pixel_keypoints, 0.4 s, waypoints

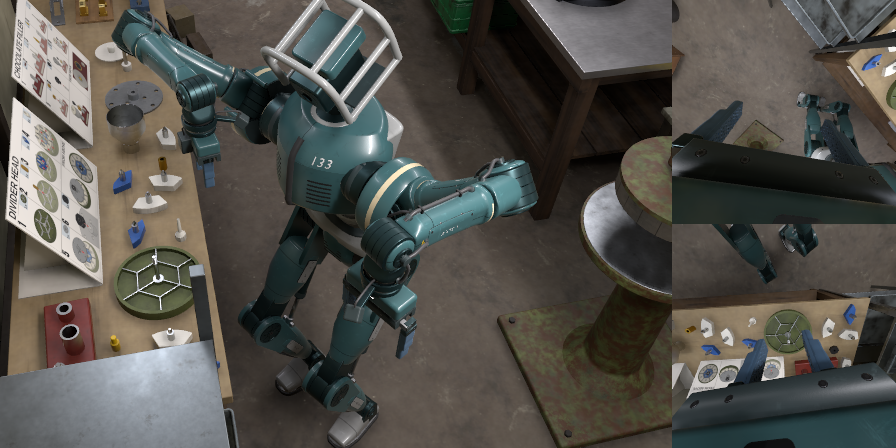R -277 -108 1576, -5 68 73, 40 68 -61, 49. L 65 171 1229, -5 68 73, -69 -55 47, 110. Base. Camera 1426, 4 -68 -73

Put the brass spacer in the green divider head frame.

R332341571339390566337416570 L545585500511618500567689500 B500500500
